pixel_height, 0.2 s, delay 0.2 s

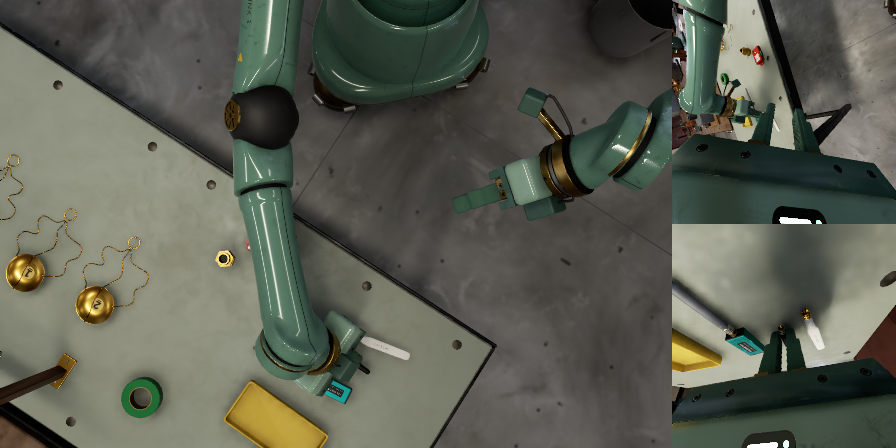R 31 927 -159, 39 88 -27, 57 0 82, 8. L 181 755 74, -62 76 -20, 73 65 22, 26. Camera 942, 1 100 6, 100 -1 0

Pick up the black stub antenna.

R355354038497493494492 L470201187500500500500
